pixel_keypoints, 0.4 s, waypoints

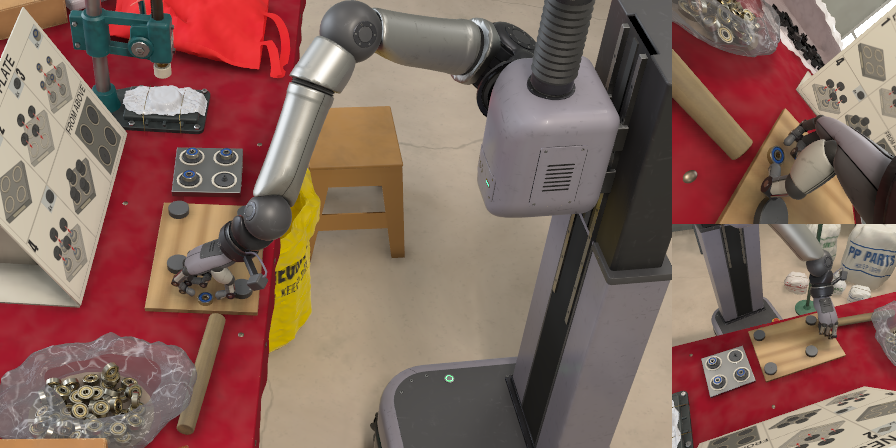R -204 114 1747, -4 72 70, -99 -10 5, 19, tips 14 17 90, 14 61 92, 5 37 62, -9 34 55. Base. Camera 1322, 4 -72 -70

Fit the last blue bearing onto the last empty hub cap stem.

R367532504381614504359610503t500502500i500497500m500500500r500500500
